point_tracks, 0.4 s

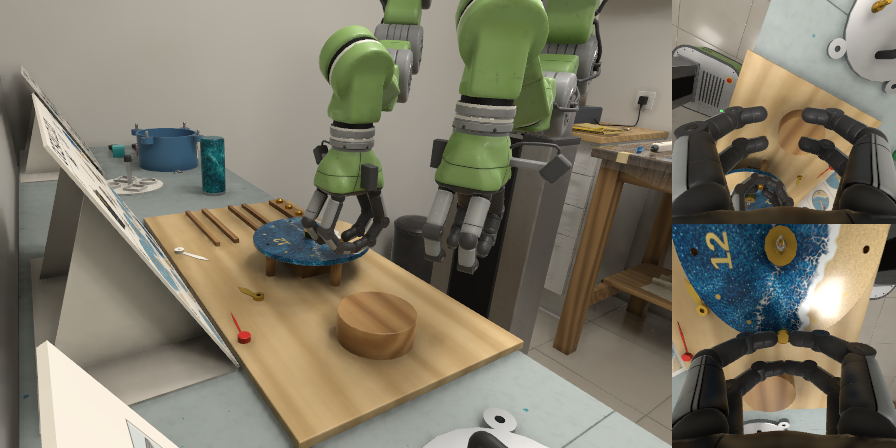R 14 36 658, -5 93 36, 84 -16 52, 10, tips 18 -13 131, 18 13 131, -18 6 131, -18 -6 131. L 145 42 527, -6 94 35, -52 27 -81, 33, tips 18 25 131, 18 -25 131, -18 -25 130, -18 24 131. Base. Camera 340, 6 -94 -35
0: (349.3, 167.4, 0.615)
1: (336.0, 249.8, 0.650)
2: (352.9, 245.8, 0.666)
3: (0.018, -0.013, 0.131)
4: (0.018, 0.013, 0.131)
5: (-0.018, 0.006, 0.131)
6: (-0.018, -0.006, 0.131)
10: (476.0, 157.5, 0.486)
11: (451.9, 266.9, 0.506)
12: (465.5, 251.5, 0.549)
13: (0.018, 0.025, 0.131)
14: (0.018, -0.025, 0.131)
15: (-0.018, -0.025, 0.130)
16: (-0.018, 0.024, 0.131)
base: (0.000, 0.000, 0.000)

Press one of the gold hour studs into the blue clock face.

0: (348.5, 170.1, 0.615)
1: (338.3, 251.5, 0.654)
2: (349.6, 248.8, 0.664)
3: (0.018, -0.010, 0.129)
4: (0.018, 0.006, 0.127)
5: (-0.018, -0.001, 0.127)
6: (-0.018, 0.001, 0.127)
10: (476.0, 157.5, 0.485)
11: (452.0, 266.9, 0.506)
12: (465.5, 251.6, 0.549)
15: (-0.018, -0.025, 0.131)
16: (-0.018, 0.025, 0.131)
